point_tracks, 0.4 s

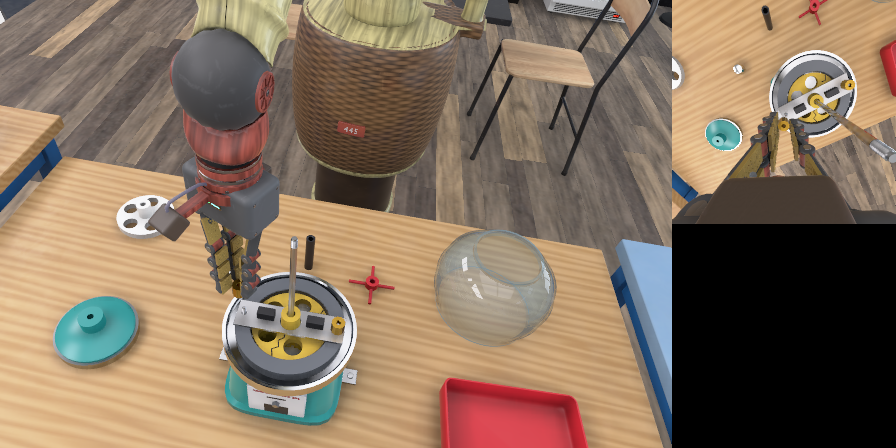R -123 69 603, -10 69 72, 82 46 -33, 16. Base. Camera 1422, 9 -68 -73
0: (232.8, 210.8, 0.517)
1: (227.5, 270.6, 0.609)
2: (249.3, 284.9, 0.597)
base: (0.000, 0.000, 0.000)

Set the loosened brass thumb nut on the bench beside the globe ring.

0: (210.5, 196.8, 0.530)
1: (215.5, 256.7, 0.624)
2: (222.6, 271.7, 0.609)
